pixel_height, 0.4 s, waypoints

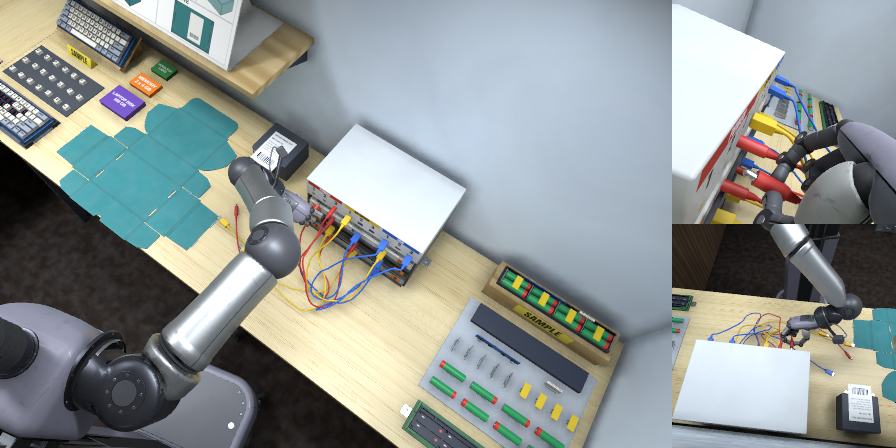R 2 953 507, 47 86 19, 66 -19 -73, 3, tips 15 26 91, 18 44 93, 6 38 52, -9 37 46. Base. Camera 1130, 5 89 45, 100 -5 0

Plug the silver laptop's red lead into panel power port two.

R317212175500501500497t502508497i499492495m500500500r500500500 B500500500
